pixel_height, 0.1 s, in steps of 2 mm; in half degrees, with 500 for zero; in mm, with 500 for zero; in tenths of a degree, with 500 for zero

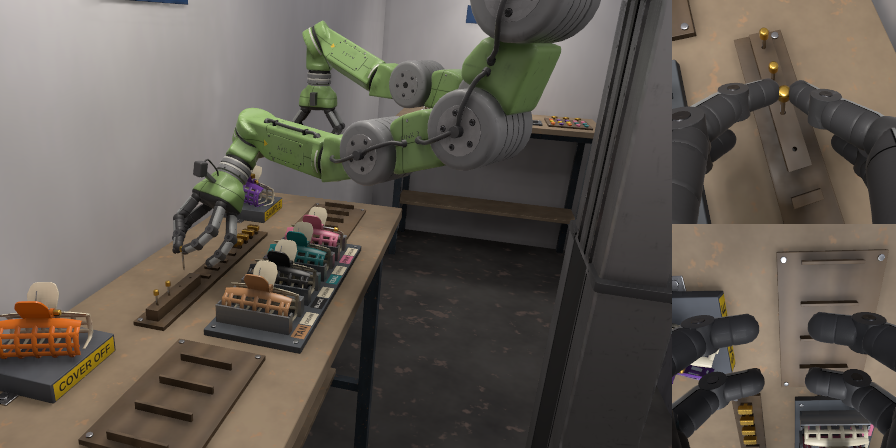R -36 301 1395, 0 100 0, 97 0 -26, 26, tips 18 -21 131, 18 21 131, -18 20 130, -18 -20 130. L -242 390 888, -40 73 -56, -84 -5 54, 4, tips 18 9 146, 18 -10 146, -18 -40 147, -18 41 147. Base. Camera 1333, 2 35 94, 100 -4 0

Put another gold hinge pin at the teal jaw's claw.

R316143516500500500500t500500500i500500500m500500500r500501500 L199224492515486505496t500495498i500508497m500500500r500500500 B500500500
